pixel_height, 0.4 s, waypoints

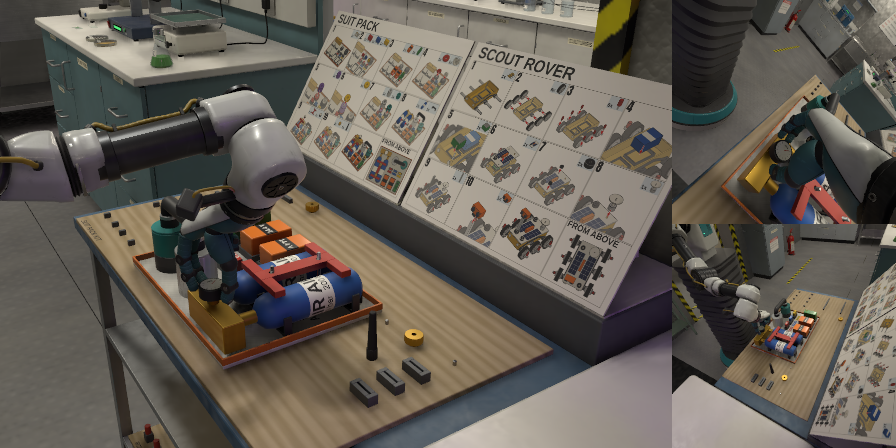R -164 468 826, 0 100 0, -75 0 66, 42, tips 15 18 124, 24 75 126, 7 76 125, -10 41 66, -21 39 60. Base. Camera 535, 0 42 91, 100 0 0

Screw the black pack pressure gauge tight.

R211285067500501500490t500505500i500494500m500495500l500500500 B500500500
